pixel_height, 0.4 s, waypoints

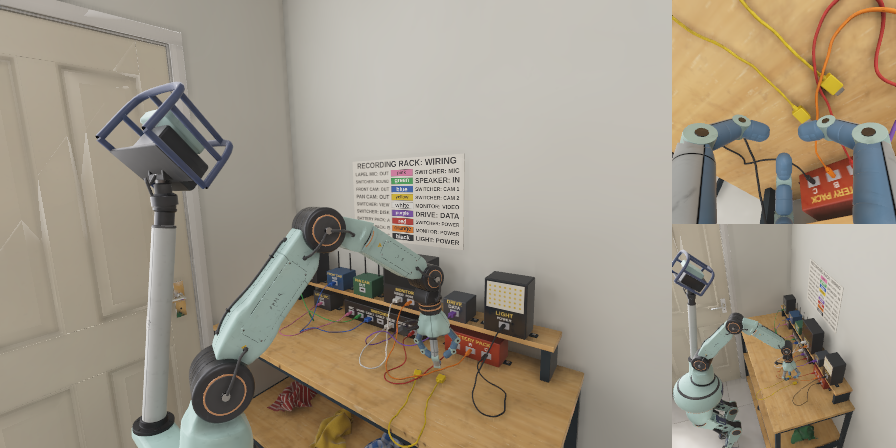R 266 541 892, 14 99 0, 32 -5 95, 34, tips 0 -25 133, 22 12 133, -21 12 133. Base. Camera 628, -1 15 99, 100 5 0

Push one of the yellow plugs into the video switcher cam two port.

R444368044500500499501i500500500m501500500 B500500500
